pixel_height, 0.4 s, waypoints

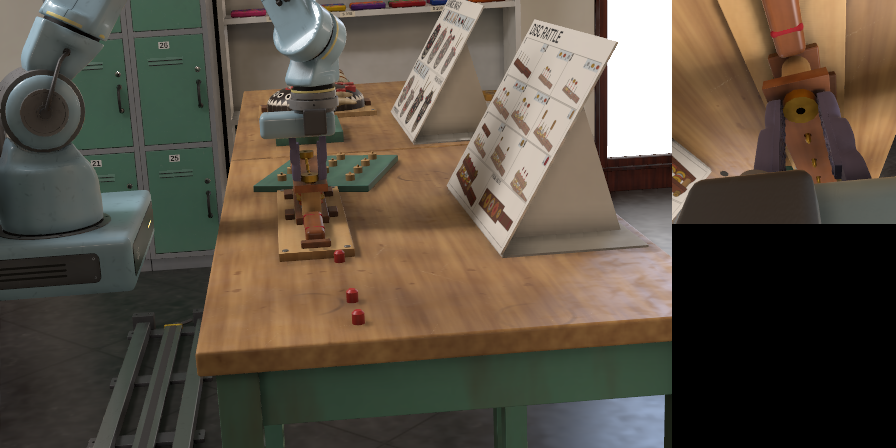R -45 319 1578, 0 100 0, -100 0 -3, 24. Base. Camera 405, -1 25 97, 100 6 0

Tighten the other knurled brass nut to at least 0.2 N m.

R317170086500528500476 B500500500
